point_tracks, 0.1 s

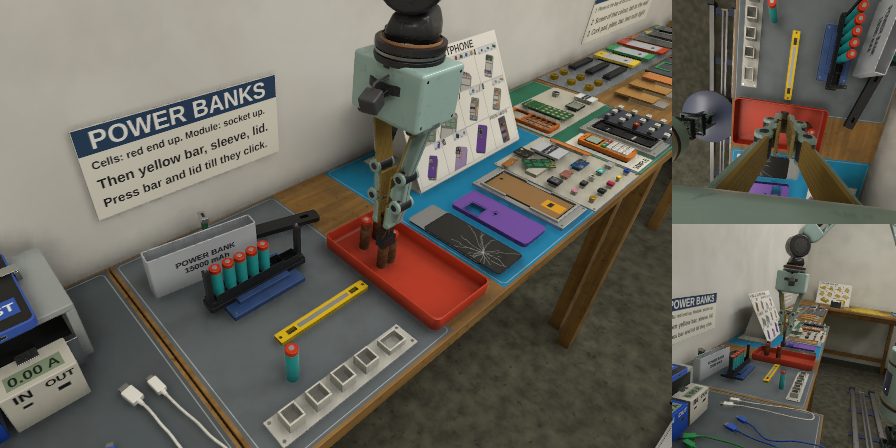R 82 -22 758, -4 79 61, -66 -48 57, 9. Camera 597, 3 -79 -61
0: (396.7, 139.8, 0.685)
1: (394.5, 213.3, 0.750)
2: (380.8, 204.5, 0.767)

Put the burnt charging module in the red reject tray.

0: (417.8, 163.6, 0.703)
1: (413.0, 232.1, 0.770)
2: (403.3, 225.9, 0.782)
